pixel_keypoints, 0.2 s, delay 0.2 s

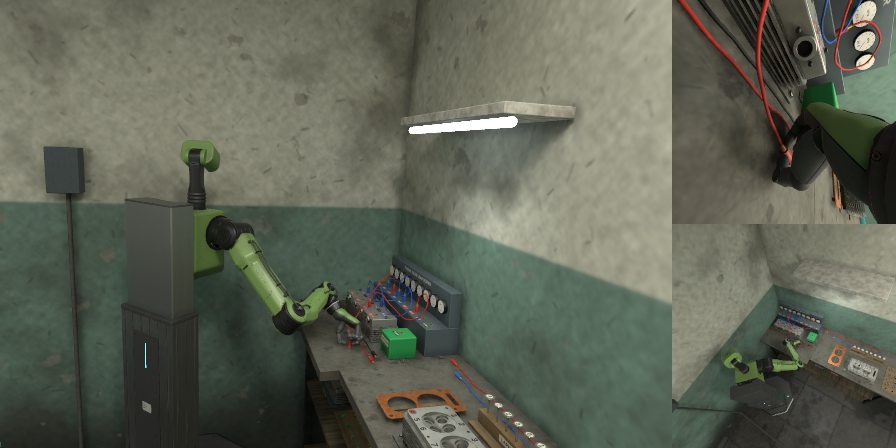R 50 456 1626, -4 92 -39, 100 6 4, 6, tips 17 31 107, 18 61 108, 6 43 75, -10 40 66. Base. Camera 1513, 5 -99 -16

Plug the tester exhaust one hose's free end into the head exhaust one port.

R513633500510680500515681500t500505497i501493497m500500500r500500500 B500500500
